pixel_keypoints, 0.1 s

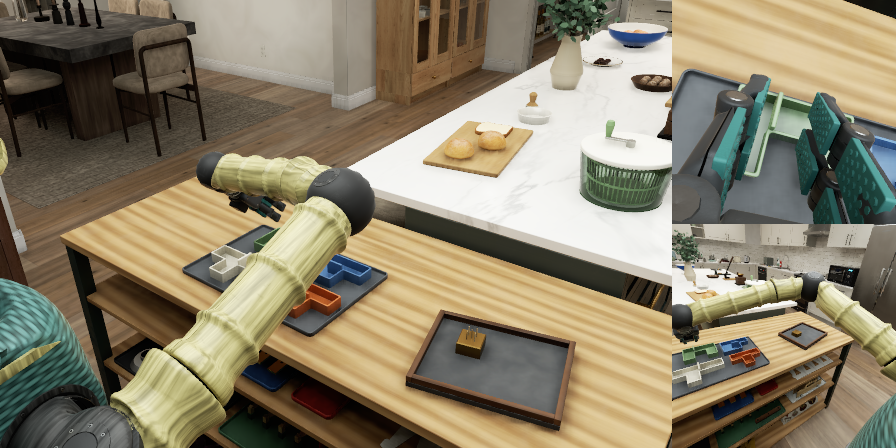R -168 -40 1585, 46 35 81, 78 27 -56, 32. Camera 846, -2 -88 -47

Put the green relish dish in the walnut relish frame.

R412452511430476510445484510
